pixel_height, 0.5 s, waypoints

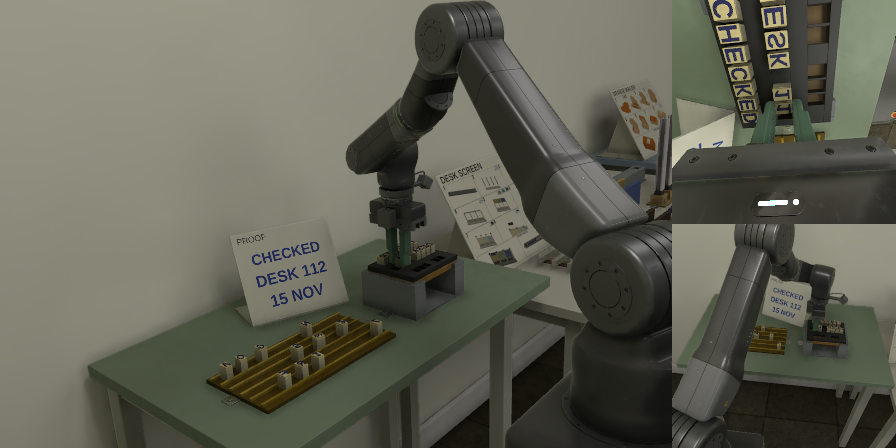R 98 501 1337, 0 100 0, 73 0 -68, 19. Base. Camera 609, -2 30 95, 100 6 0

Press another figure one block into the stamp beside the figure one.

R398259103500500500510 B500500500
